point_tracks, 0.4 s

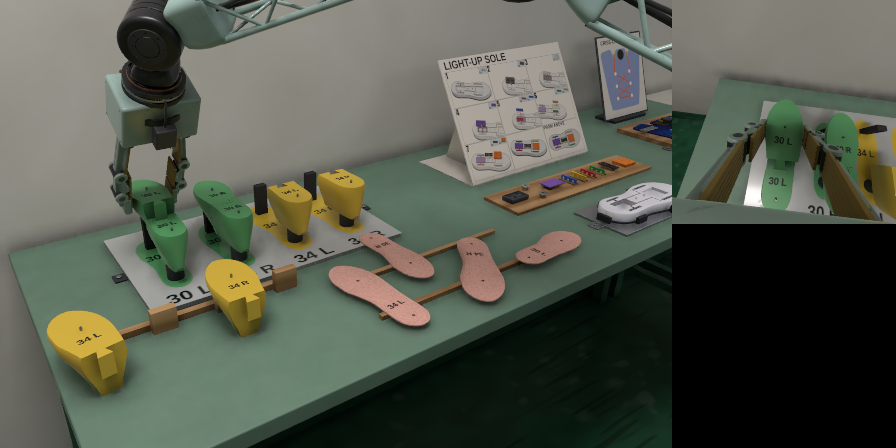R -327 -53 1079, -26 62 74, 84 -24 49, 67. Camera 570, 0 -89 -45
0: (150.2, 143.7, 0.990)
1: (123.0, 198.2, 1.058)
2: (172.0, 187.2, 1.100)

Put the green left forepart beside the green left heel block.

0: (150.9, 148.8, 0.994)
1: (126.7, 202.2, 1.064)
2: (170.0, 192.3, 1.102)
